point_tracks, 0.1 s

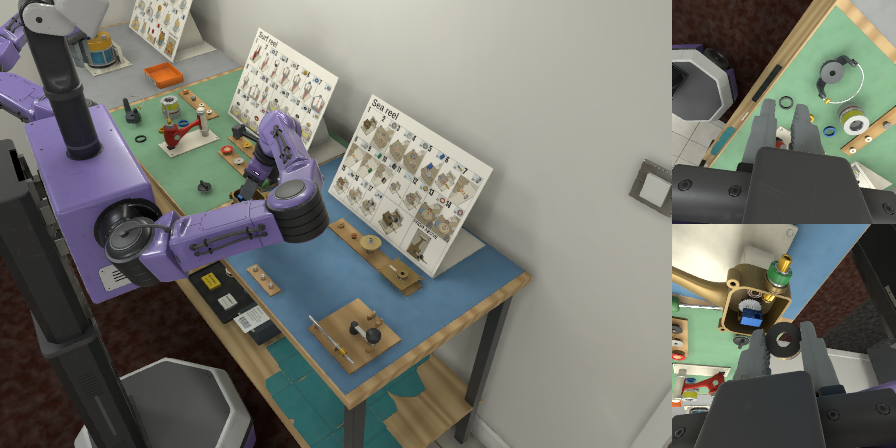R -210 -86 1417, -42 56 71, -32 64 -70, 31. L -745 -480 1707, 0 74 67, 44 -60 67, 17. Base. Camera 1043, 0 -74 -67
0: (265.6, 156.2, 1.331)
1: (253.4, 181.7, 1.434)
2: (244.6, 194.3, 1.399)
10: (69.3, 20.1, 1.627)
11: (86.5, 57.3, 1.720)
12: (77.2, 62.6, 1.695)
base: (0.000, 0.000, 0.000)

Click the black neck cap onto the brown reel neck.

0: (280.8, 184.7, 1.310)
1: (263.7, 203.2, 1.412)
2: (258.2, 207.5, 1.400)
10: (69.2, 20.1, 1.627)
11: (86.4, 57.3, 1.720)
12: (77.1, 62.6, 1.695)
